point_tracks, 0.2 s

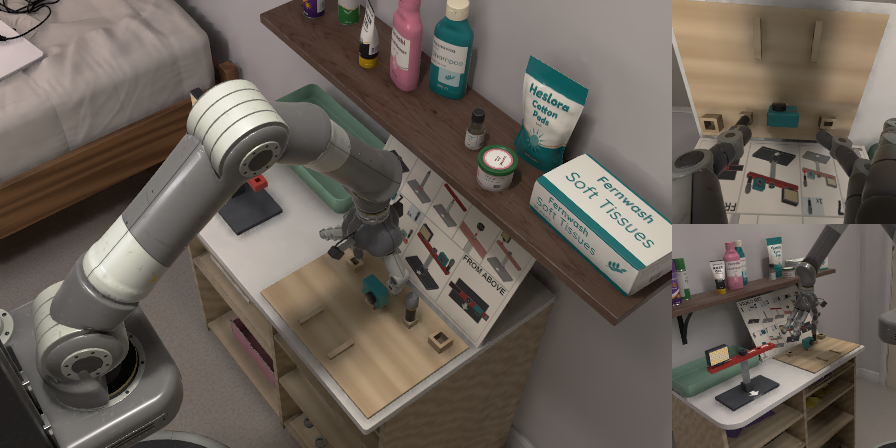R 78 86 1573, 7 61 79, -60 -60 52, 88, tips 0 -56 176, 30 125 157, 0 54 178, -30 124 157. Camera 1371, 0 -65 -76
0: (372.9, 230.0, 1.478)
1: (392.5, 285.1, 1.545)
2: (357.8, 250.1, 1.601)
3: (0.000, -0.056, 0.176)
4: (0.030, 0.125, 0.157)
5: (0.000, 0.054, 0.178)
6: (-0.030, 0.124, 0.157)

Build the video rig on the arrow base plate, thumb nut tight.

0: (372.6, 232.8, 1.483)
1: (392.7, 287.7, 1.549)
2: (357.7, 252.6, 1.606)
3: (0.000, -0.057, 0.176)
5: (0.000, 0.055, 0.178)
6: (-0.030, 0.125, 0.157)
